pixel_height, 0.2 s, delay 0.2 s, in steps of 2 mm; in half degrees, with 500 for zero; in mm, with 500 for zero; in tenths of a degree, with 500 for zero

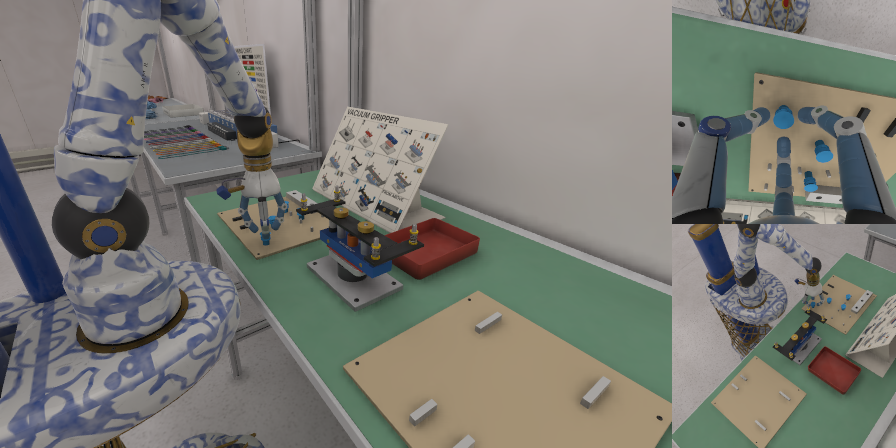R -174 368 732, 0 100 0, -24 0 97, 38, tips 0 -27 146, 23 14 147, -24 13 147. Base. Camera 1269, -1 44 90, 100 1 0

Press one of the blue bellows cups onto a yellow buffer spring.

R265234442500500500495t500503500i497498500m503499500 B500500500
